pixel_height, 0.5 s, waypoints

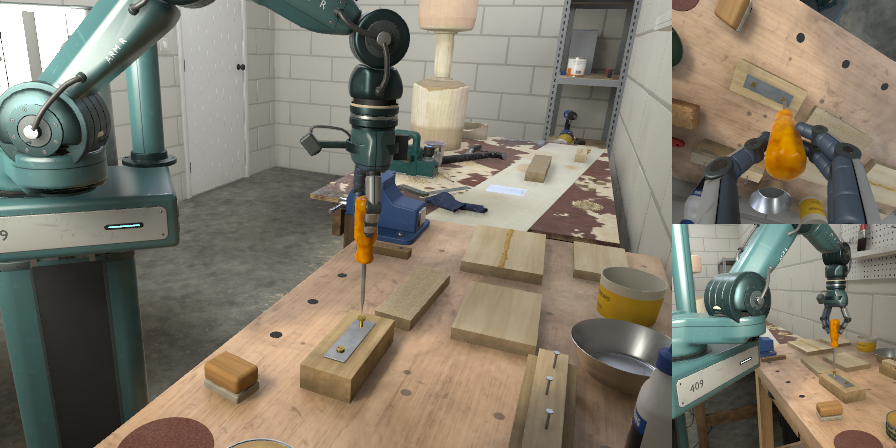R 49 223 653, 0 100 0, -6 0 100, 19, tips 0 -18 121, 10 17 122, -10 15 122. Camera 417, 1 33 94, 100 -3 0

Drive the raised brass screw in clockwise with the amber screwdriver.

R366226188499500499485t500522490i500477489m500483493
